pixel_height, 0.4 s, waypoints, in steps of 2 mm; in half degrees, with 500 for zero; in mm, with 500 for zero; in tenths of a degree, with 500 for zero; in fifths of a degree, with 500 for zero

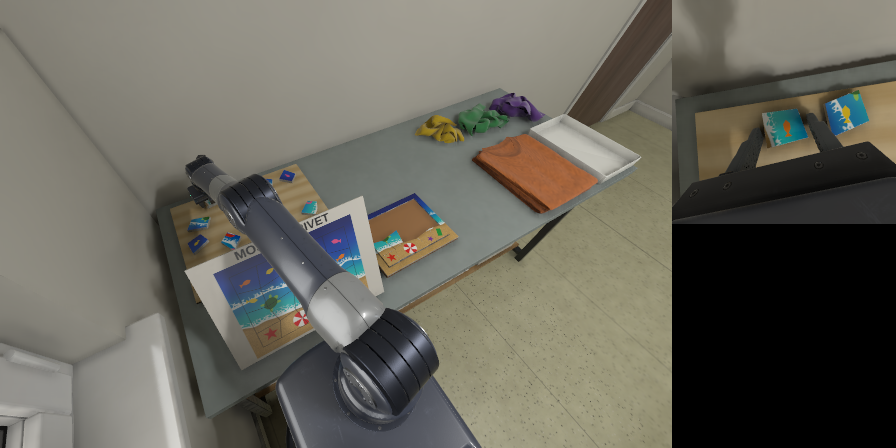R -429 765 688, -26 90 35, 80 0 60, 65. Base. Head -29 53. Camera 1590, 0 80 60, 100 0 0

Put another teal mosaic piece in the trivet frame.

R211198413500500500484 B500500500
